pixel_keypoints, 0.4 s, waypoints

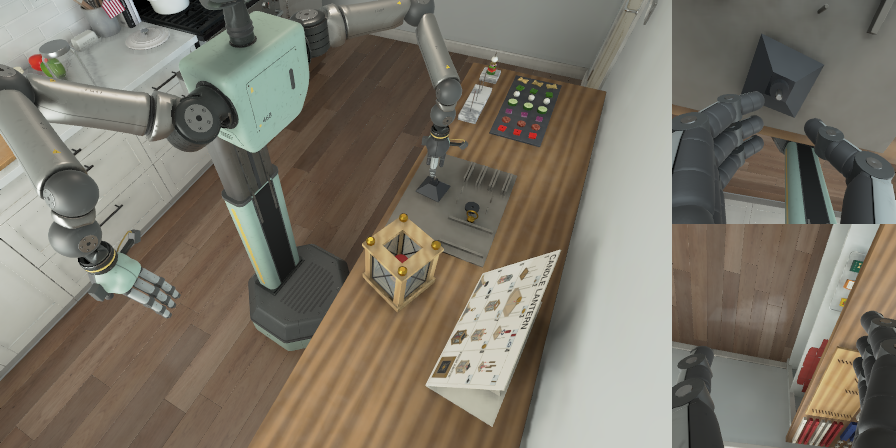R -425 160 872, 7 61 79, 98 10 -16, 126, tips 0 -75 145, 23 74 147, 0 74 147, -23 74 147. L 351 -203 1451, 7 60 79, -30 77 -56, 37, tips 0 28 145, 23 -26 146, 0 -26 146, -23 -26 147. Base. Camera 1188, -6 -60 -80

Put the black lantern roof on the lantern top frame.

R280566498277603498338616499m500500500r500500500 L603378502597422504599409500t500499500i500501500m500500500r500500500 B502501499
